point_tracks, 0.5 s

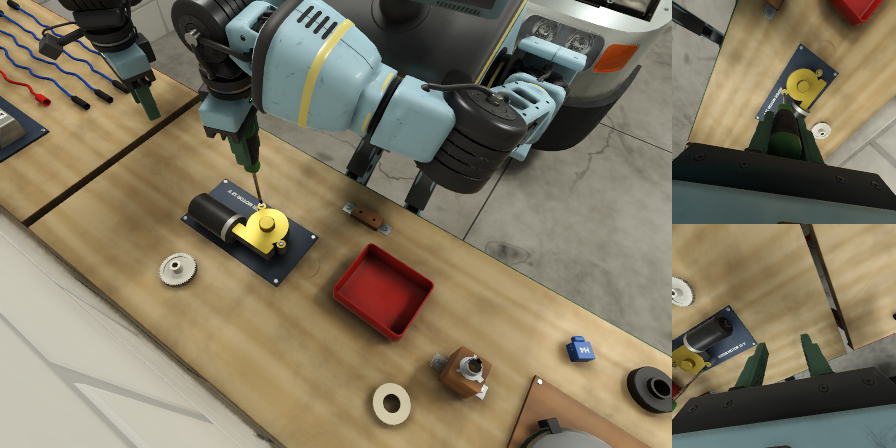R -344 -217 678, -4 53 85, -64 -67 39, 46. L -138 -118 589, -3 52 85, -26 82 -51, 29. Base. Camera 1494, 3 -53 -85
0: (114.1, 40.5, 0.576)
1: (152.9, 113.1, 0.665)
2: (136.8, 93.1, 0.691)
10: (231.7, 84.3, 0.486)
11: (240.9, 159.6, 0.576)
12: (252.8, 137.1, 0.601)
base: (0.000, 0.000, 0.000)

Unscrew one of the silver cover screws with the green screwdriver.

0: (114.0, 40.3, 0.576)
1: (152.9, 113.0, 0.665)
2: (136.7, 93.1, 0.690)
10: (232.2, 83.9, 0.487)
11: (241.2, 148.4, 0.588)
12: (254.3, 147.5, 0.590)
